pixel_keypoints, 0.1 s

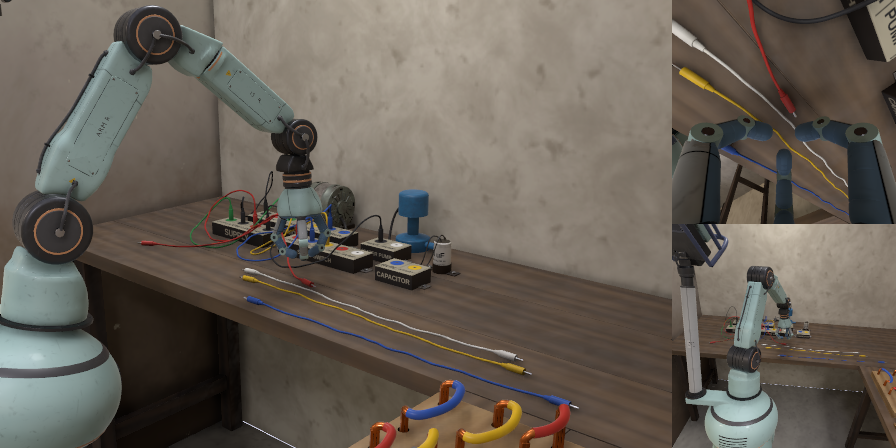R -68 71 1613, 7 98 18, 91 1 -41, 28, tips 0 -22 133, 19 11 133, -19 11 132. Base. Camera 560, -1 -96 -26

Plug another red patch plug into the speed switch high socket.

R462472506455556506479558505t500500500i500500500m500500500
